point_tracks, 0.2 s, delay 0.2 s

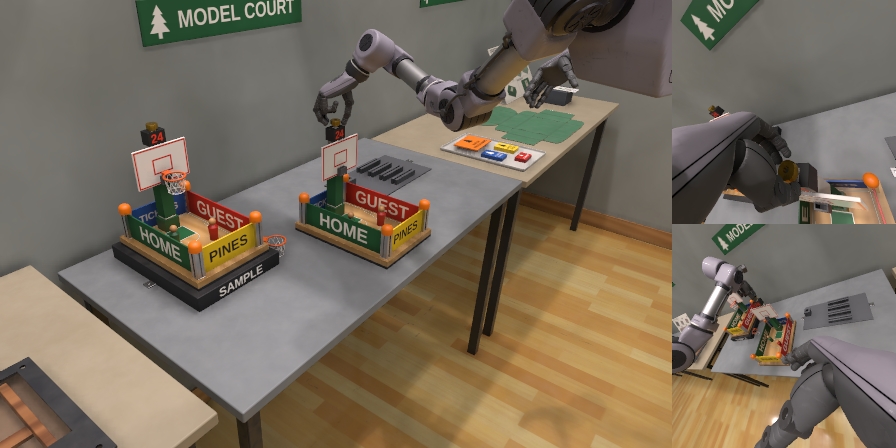R 554 -345 1328, -29 82 -49, -75 12 65, 96, tips 15 -12 123, 26 105 124, 5 106 125, -16 106 122, -40 102 103. L -3 -283 1398, 0 87 50, 98 9 -15, 33, tips 16 -22 124, 23 -71 125, 5 -71 125, -11 -40 66, -27 -38 59. Base. Camera 753, 1 -87 -49
0: (553.4, 58.5, 1.387)
1: (573.3, 82.9, 1.291)
2: (527.3, 95.8, 1.366)
3: (0.015, -0.012, 0.123)
4: (0.026, 0.105, 0.124)
5: (0.005, 0.106, 0.125)
6: (-0.016, 0.106, 0.122)
7: (-0.040, 0.102, 0.103)
10: (333.8, 74.3, 1.338)
11: (343.5, 119.5, 1.394)
12: (324.1, 118.4, 1.402)
13: (0.016, -0.022, 0.124)
14: (0.023, -0.071, 0.125)
15: (0.005, -0.071, 0.125)
16: (-0.011, -0.040, 0.066)
17: (-0.027, -0.038, 0.059)
base: (0.000, 0.000, 0.000)

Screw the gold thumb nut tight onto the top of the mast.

0: (553.3, 58.5, 1.387)
1: (573.2, 82.8, 1.291)
2: (527.2, 95.8, 1.366)
10: (334.0, 73.9, 1.339)
11: (342.4, 117.4, 1.407)
12: (325.3, 119.8, 1.389)
13: (0.015, -0.024, 0.124)
14: (0.023, -0.068, 0.125)
15: (0.005, -0.068, 0.125)
16: (-0.012, -0.040, 0.065)
17: (-0.027, -0.037, 0.059)
